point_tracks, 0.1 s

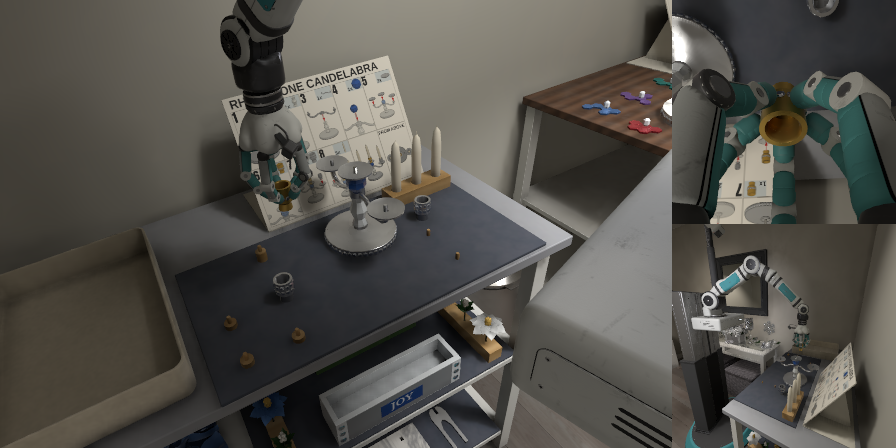R -94 -61 786, 10 80 59, -86 -23 45, 30, tips 0 -23 146, 21 -7 146, 14 18 146, -14 19 146, -22 -7 146. Base. Camera 1437, -10 -80 -59
0: (268.1, 123.7, 0.716)
1: (292.7, 190.8, 0.775)
2: (269.3, 185.3, 0.798)
3: (0.000, -0.023, 0.146)
4: (0.021, -0.007, 0.146)
5: (0.014, 0.018, 0.146)
6: (-0.014, 0.019, 0.146)
7: (-0.022, -0.007, 0.146)
base: (0.000, 0.000, 0.000)

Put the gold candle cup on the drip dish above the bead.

0: (281.7, 106.5, 0.717)
1: (303.7, 172.2, 0.784)
2: (284.1, 172.4, 0.791)
3: (0.000, -0.013, 0.141)
4: (0.008, -0.002, 0.139)
5: (0.004, 0.005, 0.138)
6: (-0.005, 0.007, 0.139)
7: (-0.008, -0.003, 0.139)
